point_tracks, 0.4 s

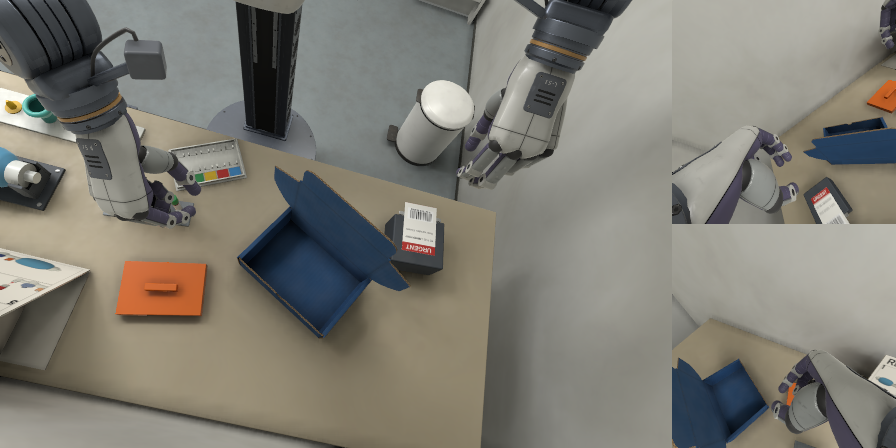R -186 -30 465, 33 16 93, -19 98 -10, 4, tips 15 32 123, 16 60 124, 7 44 74, -10 40 65, -22 39 59. L 181 -88 490, -18 31 93, 20 -92 34, 30, tips 15 -24 124, 24 -69 125, 7 -69 125, -10 -40 66, -21 -39 60. Camera 1612, 18 -31 -93
0: (99.9, 172.3, 0.353)
1: (190.1, 189.9, 0.466)
2: (185.8, 208.7, 0.464)
3: (0.015, 0.032, 0.123)
4: (0.016, 0.060, 0.124)
5: (0.007, 0.044, 0.074)
6: (-0.010, 0.040, 0.065)
7: (-0.022, 0.039, 0.059)
10: (531.7, 101.2, 0.378)
11: (472.0, 141.3, 0.499)
12: (469.2, 173.2, 0.481)
13: (0.015, -0.024, 0.124)
14: (0.024, -0.069, 0.125)
15: (0.007, -0.069, 0.125)
16: (-0.010, -0.040, 0.066)
17: (-0.021, -0.039, 0.060)

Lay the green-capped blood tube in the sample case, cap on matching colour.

0: (141.8, 166.3, 0.452)
1: (239.7, 150.9, 0.496)
2: (240.4, 172.2, 0.509)
3: (0.015, 0.029, 0.124)
4: (0.015, 0.064, 0.125)
5: (0.006, 0.044, 0.075)
7: (-0.021, 0.039, 0.059)
10: (531.6, 101.1, 0.378)
11: (472.0, 141.2, 0.499)
12: (469.1, 173.1, 0.481)
13: (0.015, -0.025, 0.124)
14: (0.024, -0.068, 0.125)
15: (0.006, -0.069, 0.125)
17: (-0.021, -0.039, 0.059)
